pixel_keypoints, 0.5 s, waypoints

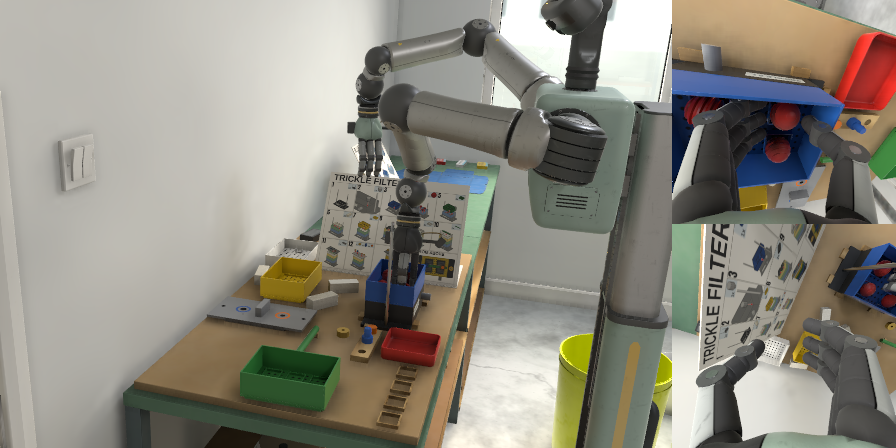R 85 -157 1928, -3 95 30, 18 30 -94, 44, tips 0 -32 145, 23 30 147, 0 30 147, -23 30 147. L 165 152 1691, -9 99 9, -16 7 -98, 41, tips 0 30 145, 23 -28 146, 0 -29 147, -23 -29 147. Base. Camera 739, 4 -96 -29

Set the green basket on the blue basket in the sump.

R531353500526412502531421498t500500500i500500500m500500500r500501500 L569498497563572495566566500t500500500i500500500m500500499r500500500 B500500500
